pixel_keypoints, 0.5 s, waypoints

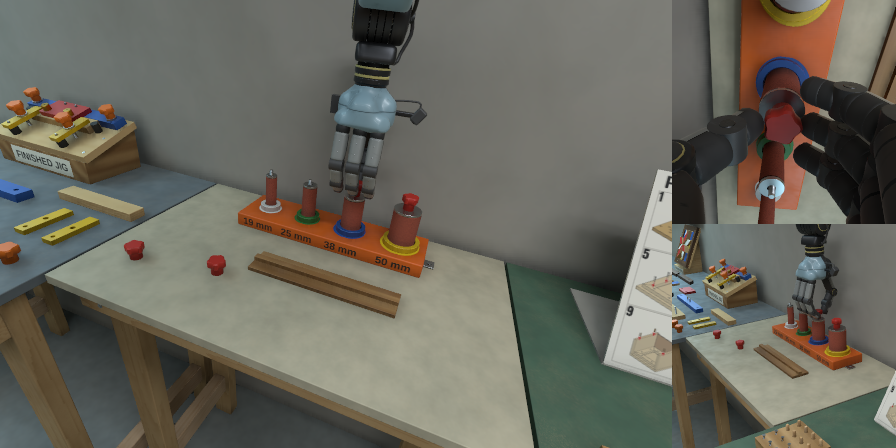R 40 -83 651, -11 87 49, -27 45 -85, 28, tips 0 -28 176, 30 21 178, 0 23 178, -30 20 178. Camera 384, 12 -86 -49

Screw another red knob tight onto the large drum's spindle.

R529342501524433484514437520t500513496i500497498m500494498r500497498
